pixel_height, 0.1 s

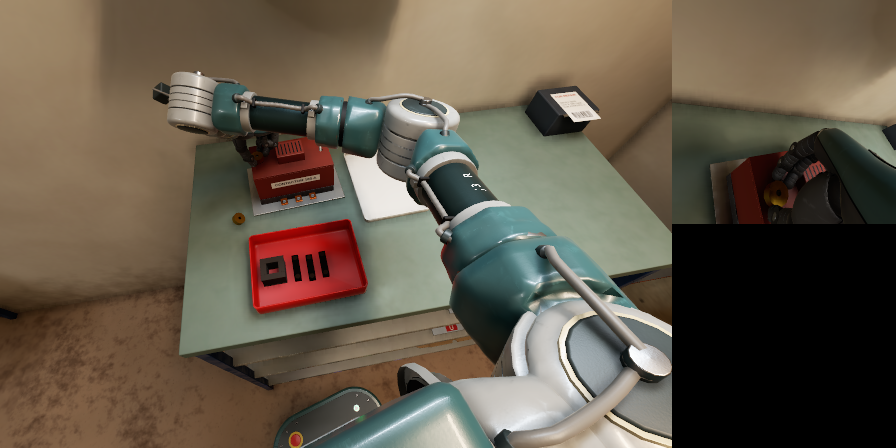R -169 485 488, -1 100 0, 48 1 88, 22, tips 11 26 125, 23 64 125, 6 62 124, -10 43 56, -22 41 51. Base. Head -24 57. Camera 605, 0 84 54, 100 0 0

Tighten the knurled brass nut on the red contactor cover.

R258153120500443499503t500499500i500504500m500504501r500499500l501500500 B500500500
